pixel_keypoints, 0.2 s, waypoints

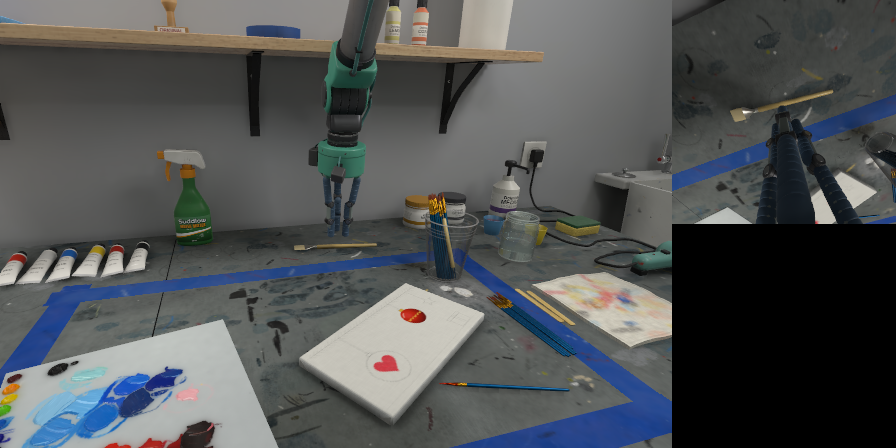R 4 11 892, -5 90 43, 79 -23 57, 23. Camera 379, 2 -94 -35

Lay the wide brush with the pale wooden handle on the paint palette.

R503443519491520515509511522
